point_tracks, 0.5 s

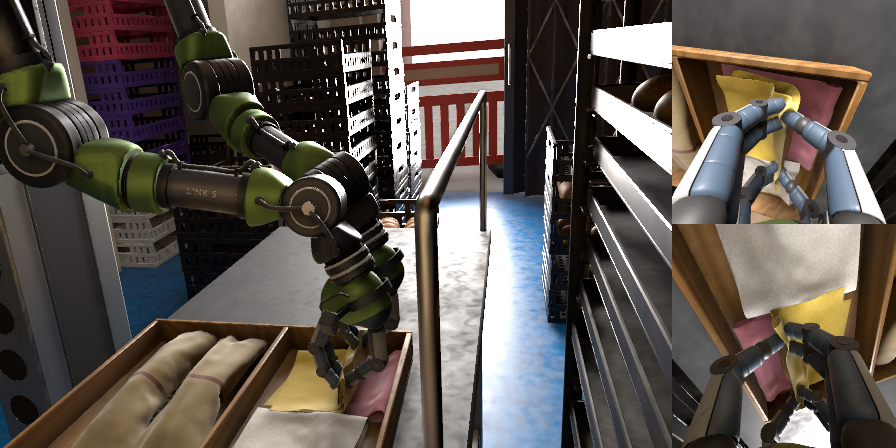R 11 201 748, -13 93 33, -92 -24 32, 0, tips 0 -7 143, 12 8 144, -12 9 145. L 38 170 844, -13 93 33, 96 20 -19, 0, tips 0 6 143, 12 -7 145, -12 -7 145. Base. Camera 470, -8 -95 -29
0: (356.1, 294.4, 0.707)
1: (350.5, 377.7, 0.744)
2: (336.6, 372.9, 0.751)
3: (0.000, -0.007, 0.143)
4: (0.012, 0.008, 0.144)
5: (-0.012, 0.009, 0.145)
10: (372.1, 263.3, 0.805)
11: (366.7, 338.1, 0.842)
12: (353.7, 334.9, 0.846)
13: (0.000, 0.006, 0.143)
14: (0.012, -0.007, 0.145)
15: (-0.012, -0.007, 0.145)
base: (0.000, 0.000, 0.000)

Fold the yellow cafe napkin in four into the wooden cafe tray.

0: (365.7, 300.0, 0.705)
1: (359.6, 383.3, 0.742)
2: (345.6, 378.3, 0.749)
3: (0.000, -0.001, 0.140)
4: (0.012, 0.004, 0.143)
5: (-0.012, 0.003, 0.143)
10: (380.6, 267.9, 0.803)
11: (374.8, 342.5, 0.841)
12: (361.7, 339.3, 0.845)
13: (0.000, 0.000, 0.140)
14: (0.012, 0.000, 0.142)
15: (-0.012, -0.001, 0.142)
